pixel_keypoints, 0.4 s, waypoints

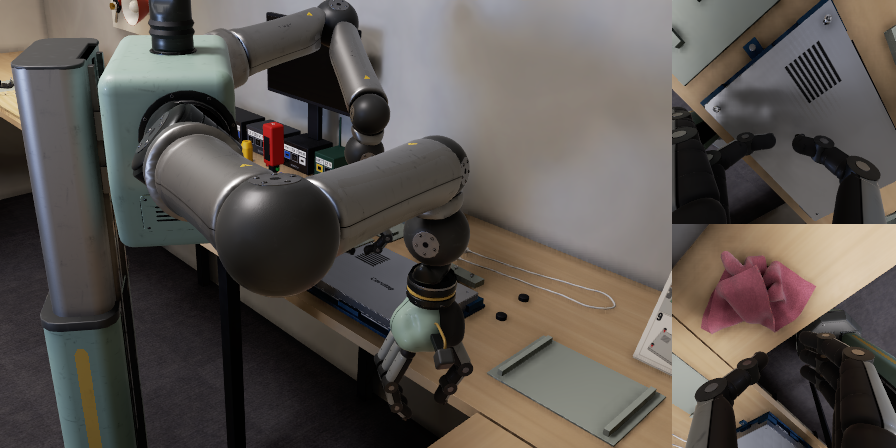R 111 222 908, -3 91 42, -99 5 -16, 36, tips 0 -28 145, 23 26 146, 0 26 147, -23 26 147. L 49 62 1457, -2 85 52, 100 1 3, 16, tips 0 18 129, 23 -101 131, 0 -16 131, -23 -102 129. Base. Camera 1532, 2 -91 -42

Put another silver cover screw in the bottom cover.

R591634501602748500564754501t500500500i500500500m500500500r500500500 L578455529585533518566527530t500500500i500498498m500500500r500500500 B500500500
